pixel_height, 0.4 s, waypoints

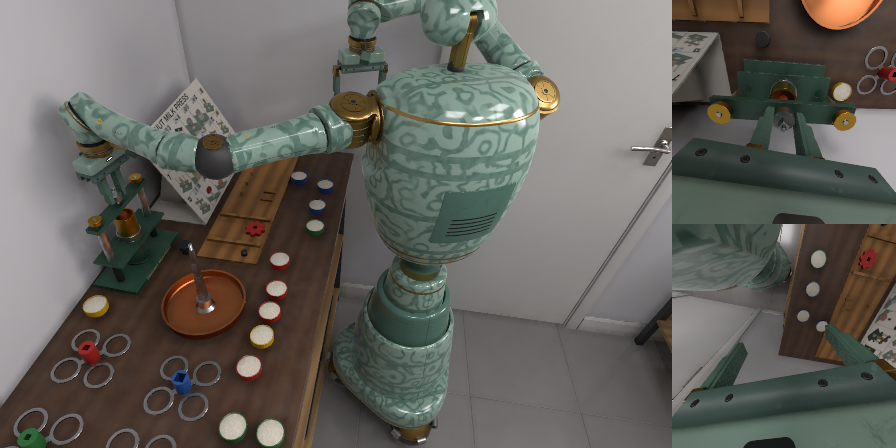R 82 518 1092, 1 100 0, -96 1 -28, 110. L -500 662 818, 1 100 0, -34 0 -94, 28. Base. Camera 892, 3 67 74, 100 -4 0

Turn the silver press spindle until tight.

R358094374 L114193230502596500489 B500500500
